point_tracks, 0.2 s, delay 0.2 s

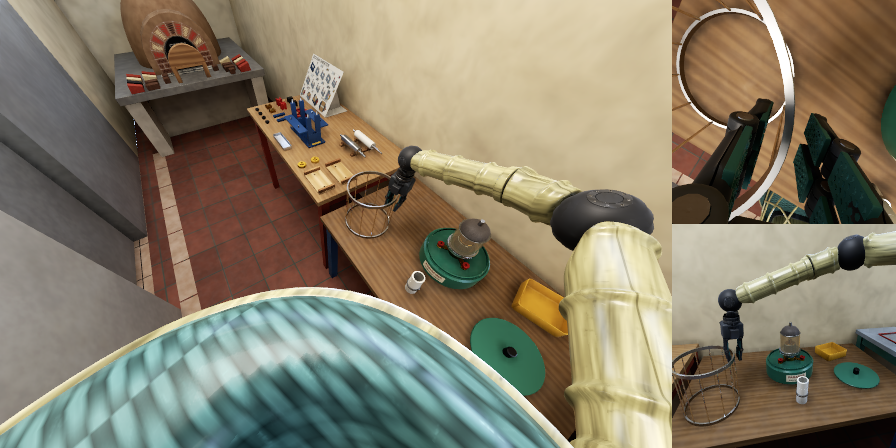R 247 -91 958, -5 57 82, 75 56 -35, 32. Base. Camera 1624, 0 -61 -79
0: (400.8, 181.3, 0.860)
1: (387.7, 198.5, 0.967)
2: (397.9, 204.9, 0.949)
base: (0.000, 0.000, 0.000)

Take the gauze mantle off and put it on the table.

0: (406.6, 169.9, 0.812)
1: (392.1, 189.3, 0.919)
2: (403.0, 195.9, 0.901)
